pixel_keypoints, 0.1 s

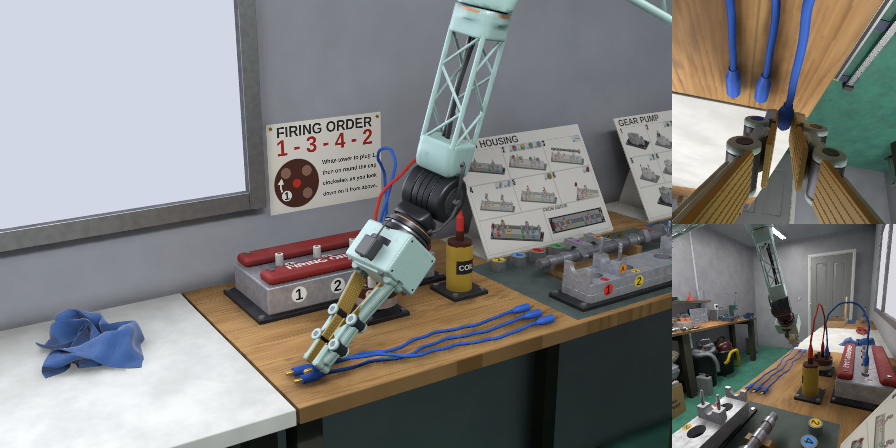R -23 217 1319, -57 80 -18, 57 23 -79, 14. Camera 653, -3 -96 -29

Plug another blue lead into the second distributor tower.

R520572508482661506489666515
